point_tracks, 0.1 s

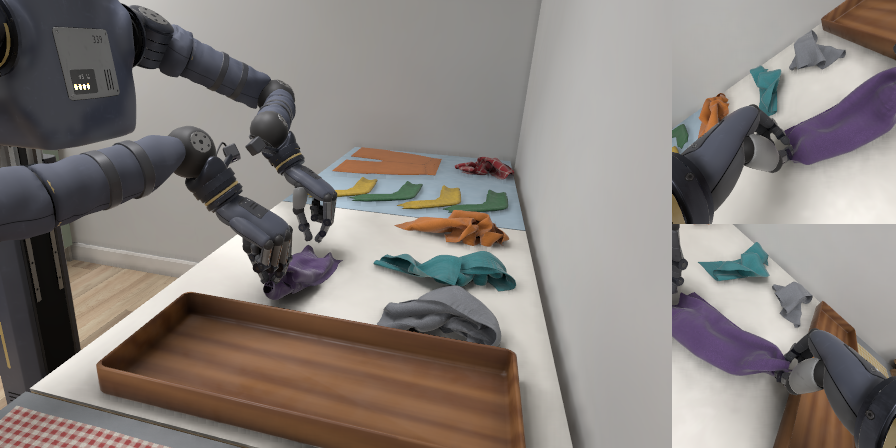R -104 82 770, -1 92 39, 98 9 -19, 0, tips 16 41 123, 16 56 125, 7 45 63, -10 43 56, -22 42 51. L -45 22 960, -5 98 21, -96 -11 26, 0, tips 16 -39 123, 16 -58 124, 7 -44 68, -10 -41 60, -21 -40 55. Base. Camera 401, 4 -94 -34
0: (264.5, 203.2, 0.724)
1: (261.9, 274.6, 0.772)
2: (274.1, 276.1, 0.768)
3: (0.016, 0.041, 0.123)
4: (0.016, 0.056, 0.125)
5: (0.007, 0.045, 0.063)
6: (-0.010, 0.043, 0.056)
7: (-0.022, 0.042, 0.051)
10: (314.9, 172.5, 0.935)
11: (307.2, 233.7, 0.962)
12: (316.9, 234.8, 0.957)
13: (0.016, -0.039, 0.123)
14: (0.016, -0.058, 0.124)
15: (0.007, -0.044, 0.068)
16: (-0.010, -0.041, 0.060)
17: (-0.021, -0.040, 0.055)
base: (0.000, 0.000, 0.000)

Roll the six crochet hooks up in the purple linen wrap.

0: (264.6, 198.7, 0.721)
1: (261.9, 270.6, 0.770)
2: (274.1, 272.1, 0.766)
3: (0.016, 0.051, 0.119)
4: (0.018, 0.045, 0.120)
6: (-0.010, 0.042, 0.056)
7: (-0.022, 0.041, 0.051)
10: (315.1, 166.9, 0.931)
11: (307.3, 228.4, 0.958)
12: (317.2, 229.6, 0.953)
13: (0.015, -0.039, 0.124)
14: (0.016, -0.057, 0.125)
15: (0.007, -0.044, 0.075)
16: (-0.010, -0.040, 0.066)
17: (-0.021, -0.039, 0.060)
